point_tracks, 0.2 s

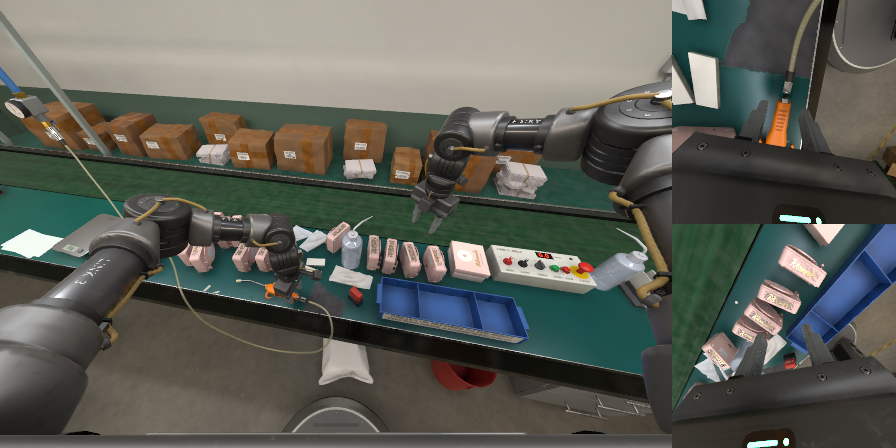R 265 -1 675, 0 70 72, 63 56 -54, 50. L -139 231 749, 0 70 72, -37 66 -65, 44. Base. Head 0 46. Camera 738, 0 -70 -72
0: (435.8, 191.0, 0.589)
1: (413.5, 216.5, 0.694)
2: (433.1, 229.4, 0.657)
10: (288.1, 272.7, 0.663)
11: (288.6, 300.6, 0.728)
12: (298.0, 284.0, 0.770)
base: (0.000, 0.000, 0.000)
head: (-0.001, 0.800)

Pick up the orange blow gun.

0: (435.8, 191.0, 0.589)
1: (413.4, 216.5, 0.694)
2: (433.1, 229.4, 0.657)
10: (289.3, 275.6, 0.675)
11: (289.6, 302.8, 0.740)
12: (298.9, 286.3, 0.782)
